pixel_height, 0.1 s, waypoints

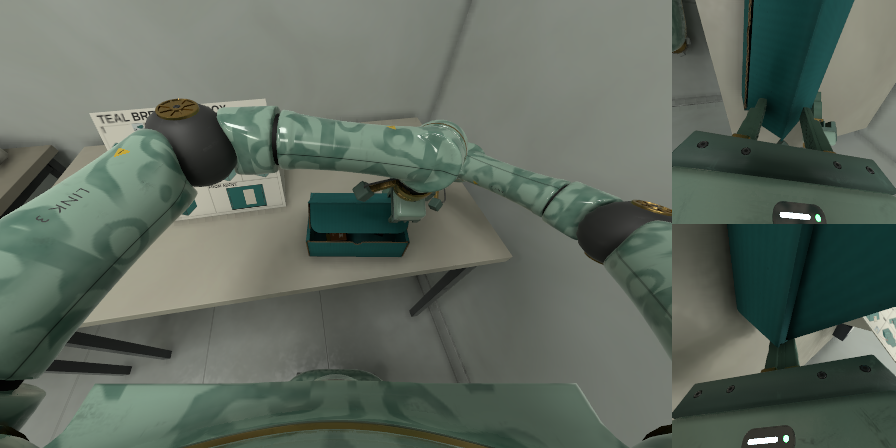R 152 490 463, -71 68 19, -69 -62 -38, 0. L 127 379 318, 1 93 37, 1 -37 93, 48. Base. Head 0 54. Camera 551, 0 81 58, 100 0 0

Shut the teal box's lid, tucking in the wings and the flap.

R386193060500500499500 L391212154526500500494 B500501500 E503498
